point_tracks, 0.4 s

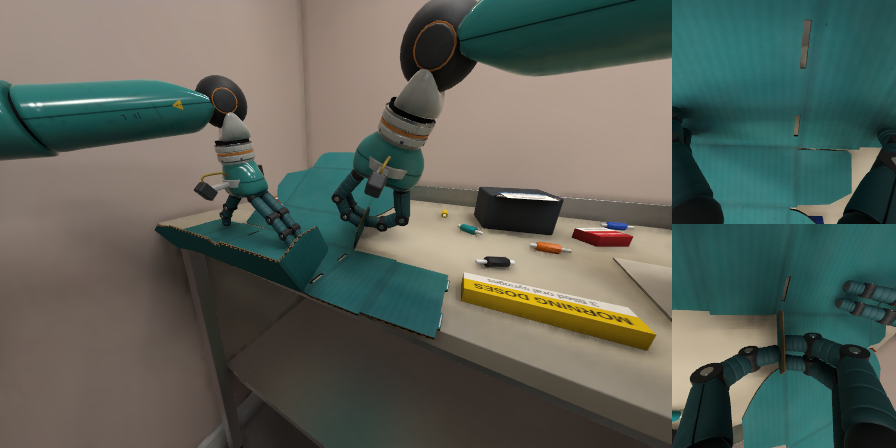R 41 -2 369, -24 69 68, -91 -40 9, 0, tips 0 -12 129, 12 5 130, -12 4 131. L -153 25 445, 10 90 43, -84 -16 52, 126, tips 0 102 125, 12 -102 128, -12 -102 129. Base. Head 22 19. Camera 163, 0 -95 -32
0: (389.6, 156.6, 0.287)
1: (365.8, 224.1, 0.368)
2: (354.6, 219.2, 0.370)
3: (0.000, -0.012, 0.129)
4: (0.012, 0.005, 0.130)
5: (-0.012, 0.004, 0.131)
10: (241.5, 175.8, 0.393)
11: (235.6, 229.2, 0.482)
12: (284.8, 243.0, 0.407)
13: (0.000, 0.102, 0.125)
14: (0.012, -0.102, 0.128)
15: (-0.012, -0.102, 0.129)
base: (0.000, 0.000, 0.000)
head: (0.382, 0.325)

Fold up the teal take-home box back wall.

0: (391.5, 154.7, 0.294)
1: (366.2, 222.8, 0.371)
2: (355.2, 217.7, 0.373)
3: (0.000, -0.005, 0.125)
4: (0.012, 0.000, 0.127)
5: (-0.012, 0.001, 0.129)
10: (242.2, 181.0, 0.395)
11: (235.0, 232.6, 0.484)
12: (284.4, 248.2, 0.410)
13: (0.000, 0.100, 0.127)
14: (0.012, -0.095, 0.134)
head: (0.379, 0.325)
